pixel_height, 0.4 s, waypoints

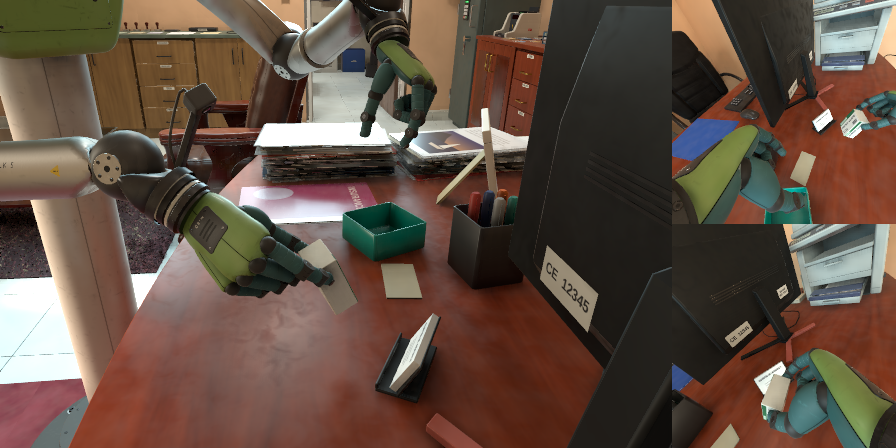R -24 263 457, 75 56 35, 39 6 -92, 29, tips 15 16 124, 16 74 125, 6 45 63, -10 43 56, -22 42 51. L 77 175 686, -28 92 -26, -73 -3 68, 40, tips 15 -7 126, 16 -79 126, 6 -44 73, -10 -40 65, -21 -39 58. Camera 380, 0 42 91, 100 0 0

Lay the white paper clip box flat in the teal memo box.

R337229129512480472485t502523495i502476494r500500500l500500500 L383162178482510516509t500504499i500488500m500500500r500500501l500500501
